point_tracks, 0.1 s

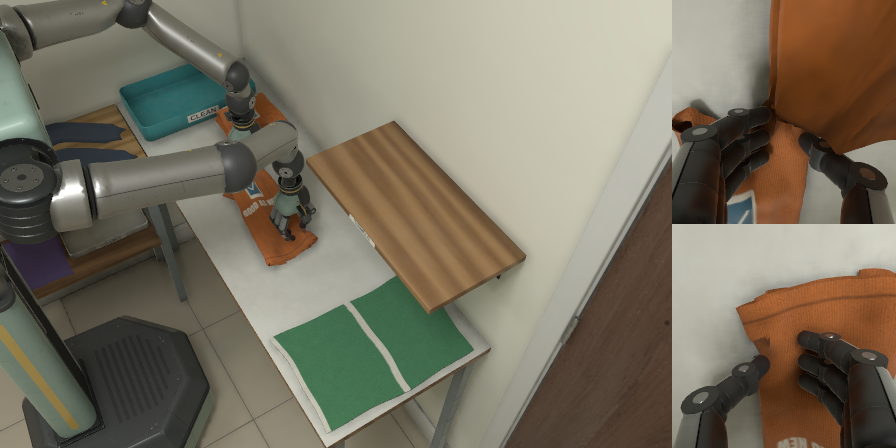R -106 8 1719, 2 66 76, -85 41 -33, 26, tips 0 -22 145, 23 21 146, 0 21 146, -23 20 146. L -245 -174 1865, 0 63 78, 84 -42 34, 26, tips 0 23 145, 23 -21 147, 0 -21 147, -23 -21 146. Base. Camera 2130, 1 -62 -78
0: (290.8, 194.3, 1.628)
1: (301.7, 222.4, 1.726)
2: (286.5, 229.6, 1.711)
3: (0.000, -0.022, 0.145)
4: (0.023, 0.021, 0.146)
5: (0.000, 0.021, 0.146)
6: (-0.023, 0.020, 0.146)
10: (244.0, 130.3, 1.771)
11: (255.7, 158.4, 1.872)
12: (241.2, 164.7, 1.857)
13: (0.000, 0.023, 0.145)
14: (0.023, -0.021, 0.147)
15: (0.000, -0.021, 0.147)
16: (-0.023, -0.021, 0.146)
base: (0.000, 0.000, 0.000)

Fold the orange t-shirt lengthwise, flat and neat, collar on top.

0: (290.8, 194.6, 1.629)
1: (302.0, 222.6, 1.727)
2: (286.6, 229.9, 1.712)
3: (0.000, -0.023, 0.145)
5: (0.000, 0.021, 0.147)
6: (-0.023, 0.021, 0.146)
10: (244.1, 131.2, 1.773)
11: (255.7, 159.2, 1.874)
12: (241.4, 165.4, 1.859)
13: (0.000, 0.022, 0.144)
16: (-0.023, -0.021, 0.147)
